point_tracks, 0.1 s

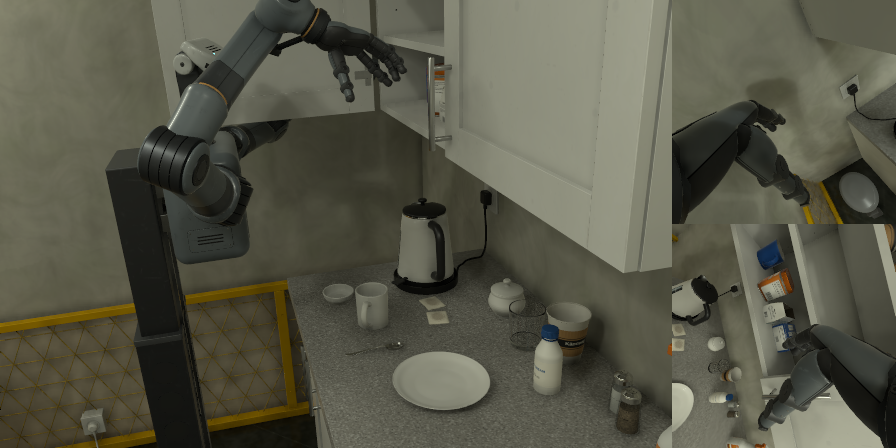R 66 -261 1146, 51 86 2, 69 -42 58, 96, tips 17 -13 122, 29 106 123, 6 107 125, -18 107 121. L 143 -395 1873, 7 93 36, -98 14 -16, 96, tips 17 13 122, 29 -106 124, 6 -107 125, -18 -107 121. Camera 783, -7 -93 -36
0: (337.6, 30.2, 1.144)
1: (348.8, 94.3, 1.113)
2: (389.3, 76.5, 1.180)
3: (0.017, -0.013, 0.122)
4: (0.029, 0.106, 0.123)
5: (0.006, 0.107, 0.125)
6: (-0.018, 0.107, 0.121)
10: (379.5, 55.6, 1.830)
11: (363.1, 97.4, 1.864)
12: (399.2, 93.6, 1.882)
13: (0.017, 0.013, 0.122)
14: (0.029, -0.106, 0.124)
15: (0.006, -0.107, 0.125)
16: (-0.018, -0.107, 0.121)

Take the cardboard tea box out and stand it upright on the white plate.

0: (339.8, 38.8, 1.196)
1: (358.5, 96.3, 1.157)
2: (392.0, 79.0, 1.233)
10: (379.7, 55.6, 1.830)
11: (363.3, 97.5, 1.864)
12: (399.4, 93.6, 1.882)
